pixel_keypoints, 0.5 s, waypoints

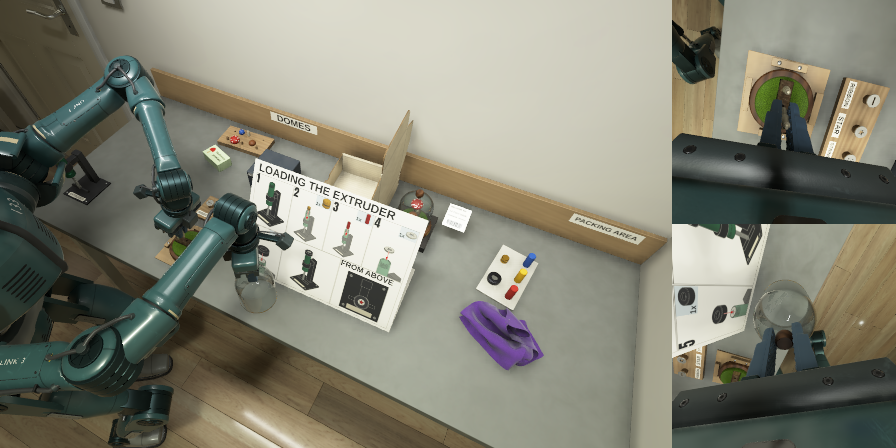R -184 104 898, -2 59 81, 14 80 -58, 20. L -398 17 1048, -25 48 84, 45 -71 54, 7. Base. Camera 939, 0 -60 -80

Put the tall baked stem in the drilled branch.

R407524499416563493416575506 L343476508348507505344515509 B500500500
